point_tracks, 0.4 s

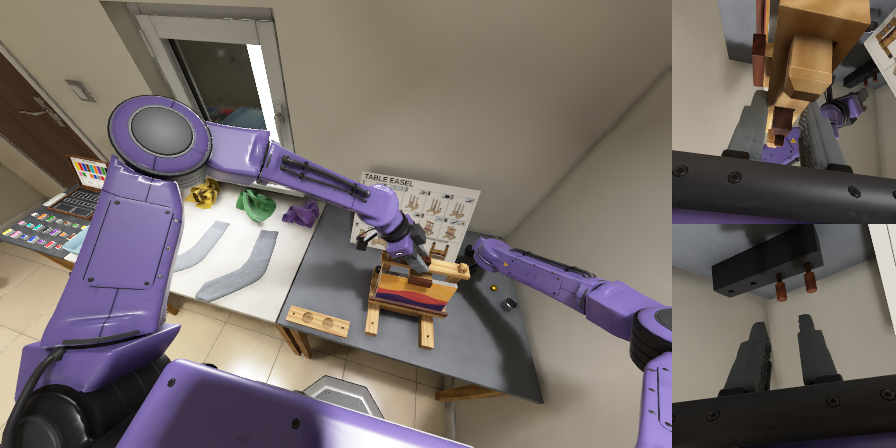R 546 83 800, 52 -2 85, -73 -52 44, 28. L 208 90 547, 62 60 50, 22 -75 62, 31. Base. Camera 787, 0 -64 -77
0: (490.1, 250.4, 0.698)
1: (494.9, 250.1, 0.790)
2: (481.0, 242.5, 0.811)
10: (396.3, 231.1, 0.488)
11: (420.0, 251.1, 0.563)
12: (420.3, 268.9, 0.532)
base: (0.000, 0.000, 0.000)

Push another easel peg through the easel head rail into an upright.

0: (489.4, 249.6, 0.728)
1: (494.1, 249.4, 0.820)
2: (480.7, 242.0, 0.841)
10: (396.3, 231.7, 0.489)
11: (420.0, 257.0, 0.555)
12: (420.1, 263.9, 0.542)
